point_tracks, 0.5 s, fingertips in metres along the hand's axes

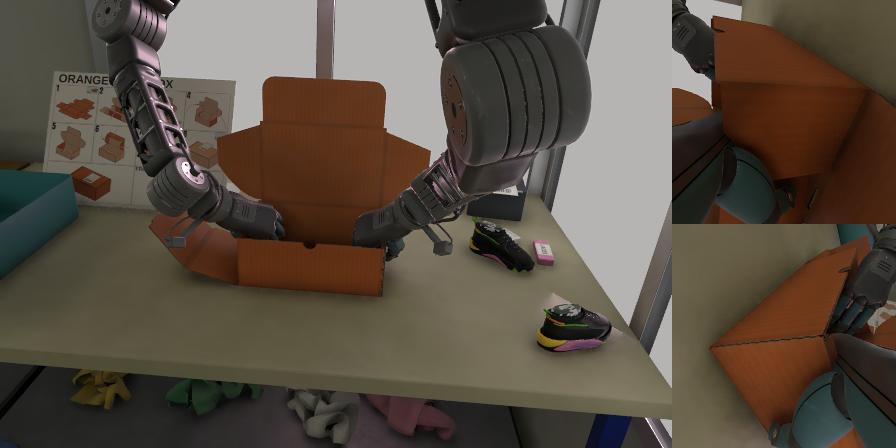R 80 60 960, 13 49 86, -99 4 13, 10, tips 14 33 123, 20 57 125, 4 61 125, -12 60 121. L -142 31 998, 1 32 95, -99 -11 5, 0, tips 17 -44 120, 20 -58 124, 4 -55 123, -12 -57 122. Base. Camera 495, 4 -90 -43
0: (374.3, 224.1, 0.857)
1: (387.2, 255.9, 0.958)
2: (370.5, 256.4, 0.962)
3 thumb: (0.014, 0.033, 0.123)
4 index: (0.020, 0.057, 0.125)
5 middle: (0.004, 0.061, 0.125)
6 ring: (-0.012, 0.060, 0.121)
10: (249.4, 218.4, 0.885)
11: (254.4, 238.9, 0.999)
12: (264.8, 240.1, 0.998)
13 thumb: (0.017, -0.044, 0.120)
14 index: (0.020, -0.058, 0.124)
15 middle: (0.004, -0.055, 0.123)
16 ring: (-0.012, -0.057, 0.122)
base: (0.000, 0.000, 0.000)

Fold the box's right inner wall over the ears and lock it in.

0: (376.1, 230.7, 0.859)
1: (386.9, 259.6, 0.963)
2: (372.0, 260.0, 0.967)
3 thumb: (0.016, 0.036, 0.123)
4 index: (0.021, 0.057, 0.125)
5 middle: (0.004, 0.060, 0.124)
6 ring: (-0.012, 0.061, 0.121)
10: (248.2, 222.1, 0.887)
11: (253.7, 240.1, 1.003)
12: (264.1, 241.4, 1.002)
13 thumb: (0.018, -0.057, 0.115)
14 index: (0.020, -0.046, 0.119)
15 middle: (0.004, -0.053, 0.122)
